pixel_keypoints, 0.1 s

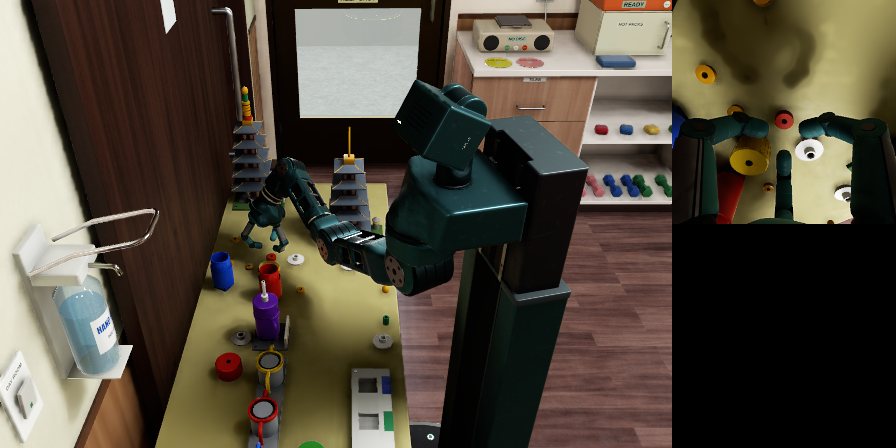R -185 63 1739, 1 82 57, 97 -14 19, 38, tips 0 -27 137, 23 13 137, -23 13 137. Base. Camera 1808, -1 -82 -57

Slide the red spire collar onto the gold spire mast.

R430483502t500500500i500500500m500500500
